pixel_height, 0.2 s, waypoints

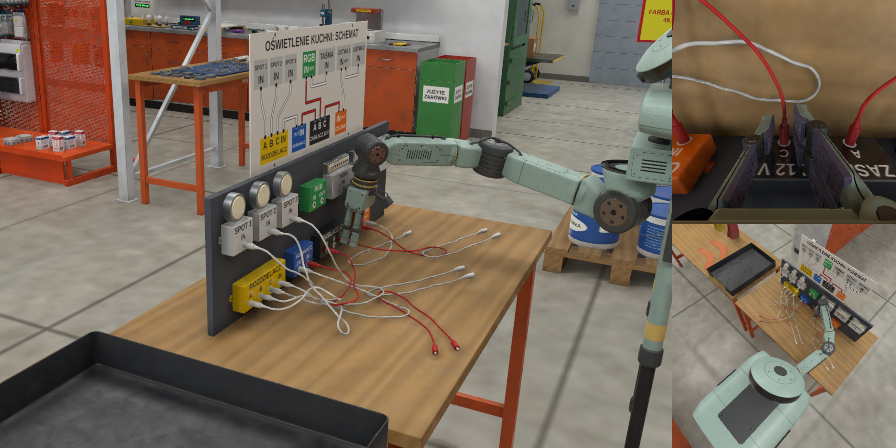R 65 670 1852, -15 99 7, -42 0 -91, 22. Base. Camera 729, 1 32 95, 100 -3 0

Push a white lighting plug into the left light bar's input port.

R353235064 B500500500
